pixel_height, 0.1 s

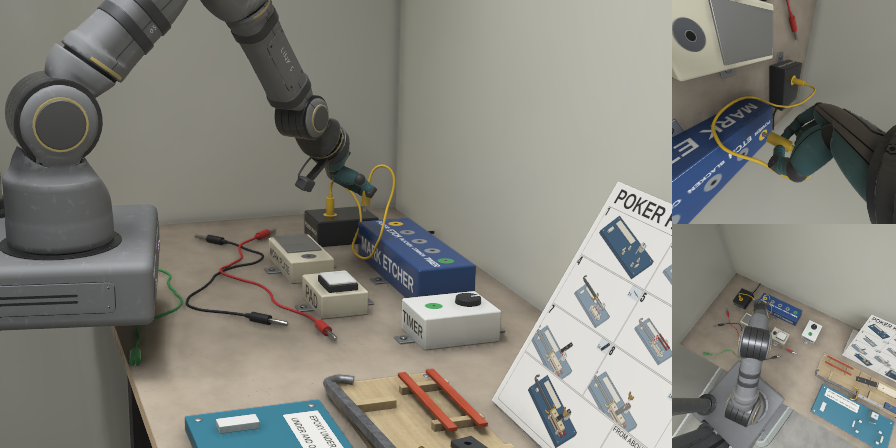R 61 438 1711, 78 62 11, -29 21 93, 3, tips 15 27 90, 15 47 91, 5 38 53. Base. Camera 558, 0 27 96, 100 -1 0

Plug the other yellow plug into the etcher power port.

R394187122529498485497t502516491i504485490m500500500 B500500500
